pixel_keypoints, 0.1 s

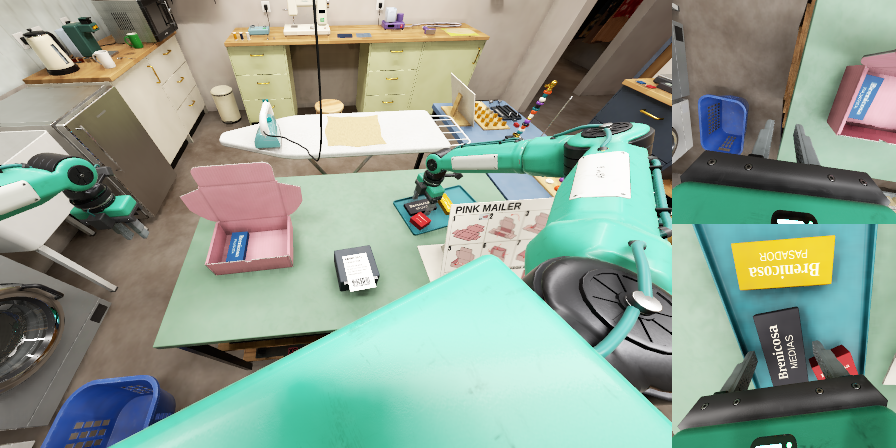R 344 -79 902, -1 62 79, 29 75 -59, 82. L -545 27 611, -1 62 78, 99 -9 8, 29. Base. Head -25 52. Camera 687, 0 -62 -79

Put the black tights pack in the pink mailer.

R593437506 L265468500310512500291515500 B500500500
